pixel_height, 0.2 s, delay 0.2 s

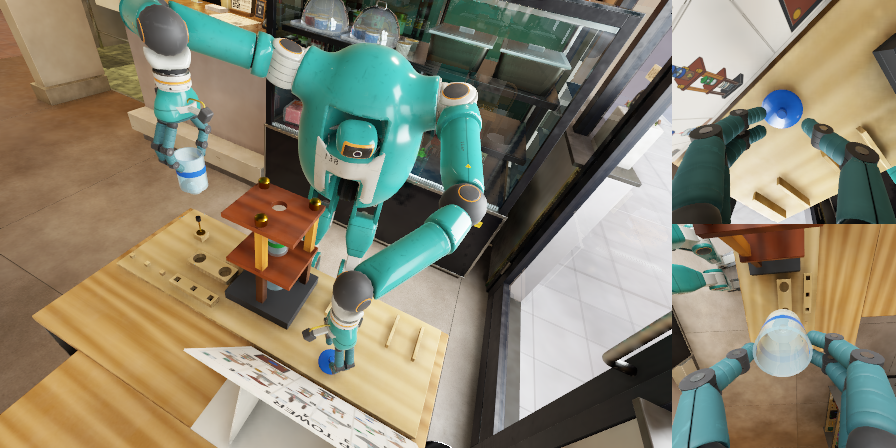R -260 385 586, 0 100 0, -44 0 -90, 52, tips 0 -37 145, 12 32 147, -12 32 147. L 101 684 329, 0 100 0, -33 0 94, 39, tips 0 28 146, 12 -27 147, -12 -27 147. Base. Camera 751, 10 67 74, 99 -15 0

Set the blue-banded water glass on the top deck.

R219143422500500500485t500514497i500488497m500490498 L333350067500500500499t500500500i500499500m500500500 B500500500
